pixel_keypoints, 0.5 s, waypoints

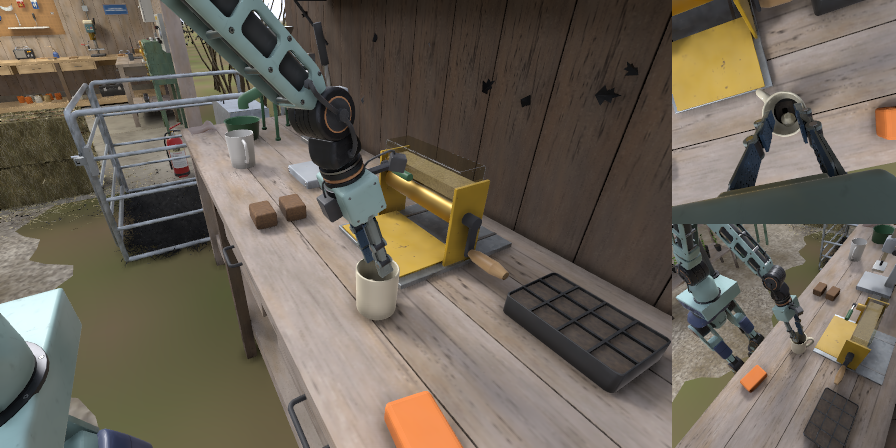R 71 60 628, 32 73 60, 45 44 -78, 37. Camera 492, -2 -86 -51

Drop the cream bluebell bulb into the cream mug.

R519451476526512501554551455
